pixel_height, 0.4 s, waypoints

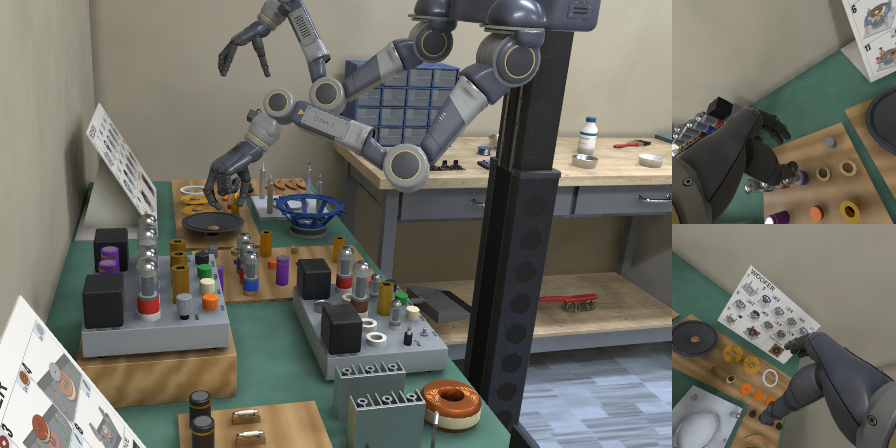R -232 221 1858, 0 100 0, -97 0 -25, 96, tips 15 -12 123, 21 106 124, 4 106 125, -13 107 122, -28 104 102. L -209 447 1407, 1 100 0, 89 -1 45, 35, tips 15 -22 124, 24 -72 125, 6 -72 125, -10 -40 66, -21 -39 60. Base. Camera 595, 2 33 95, 100 -6 0

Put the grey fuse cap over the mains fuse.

R245071375t500500500 L216212111500504501501t500500500i500500500m499500500r500500500l500500500 B500500500
